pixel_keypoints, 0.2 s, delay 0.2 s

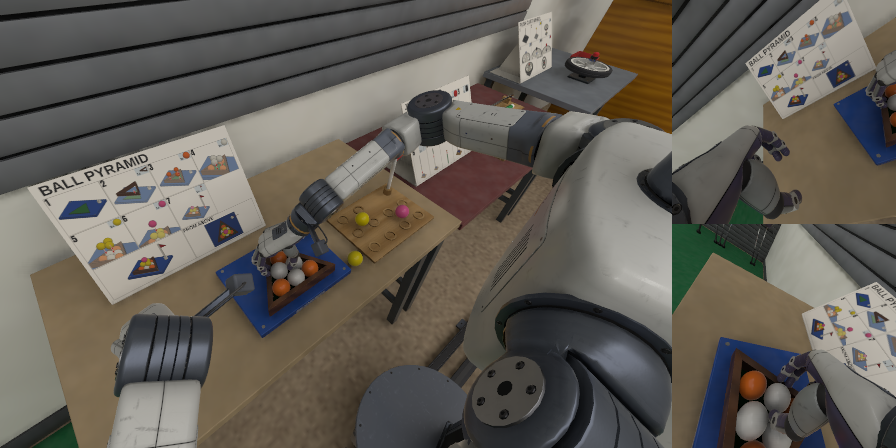R -140 107 750, -5 67 74, -98 11 -17, 40, tips 15 20 124, 24 75 126, 6 75 125, -10 43 57, -22 41 51. L -245 193 480, -6 67 74, 80 48 -37, 50, tips 15 -14 124, 23 -79 125, 6 -79 125, -10 -40 66, -21 -39 60. Base. Camera 691, 6 -67 -74

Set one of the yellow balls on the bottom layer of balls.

R447488474464537478436543476t500497501i500501500m500501500r500497504l501498505 L314631500359705498330661502t500501500i499499500m499500500r500501500l500500500 B500500500
